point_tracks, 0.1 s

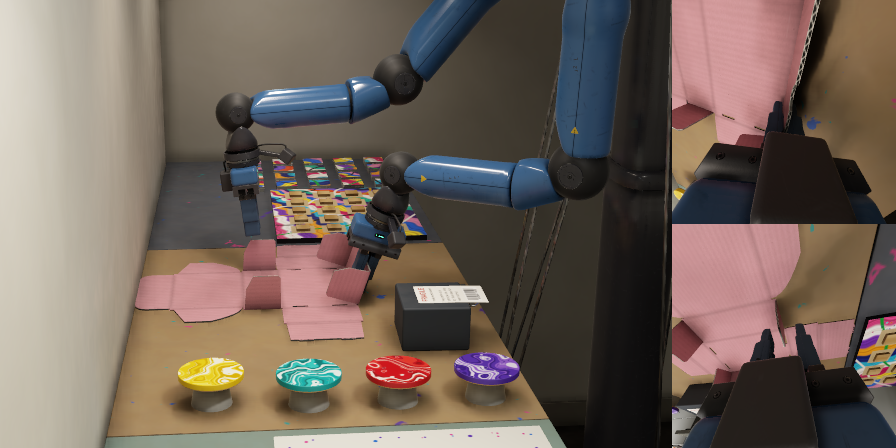R -161 5 2105, 12 96 27, -6 -26 96, 33. L 40 107 1995, -33 88 33, 94 28 18, 7. Base. Camera 717, 0 -96 -30
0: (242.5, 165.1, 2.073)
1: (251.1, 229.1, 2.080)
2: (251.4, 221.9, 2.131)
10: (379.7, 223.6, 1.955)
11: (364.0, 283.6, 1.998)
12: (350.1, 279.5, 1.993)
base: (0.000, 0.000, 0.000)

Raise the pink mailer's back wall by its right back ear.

0: (236.6, 177.1, 2.072)
1: (246.5, 240.8, 2.082)
2: (246.6, 232.5, 2.133)
10: (379.7, 223.6, 1.955)
11: (362.3, 283.0, 1.997)
12: (352.1, 280.0, 1.994)
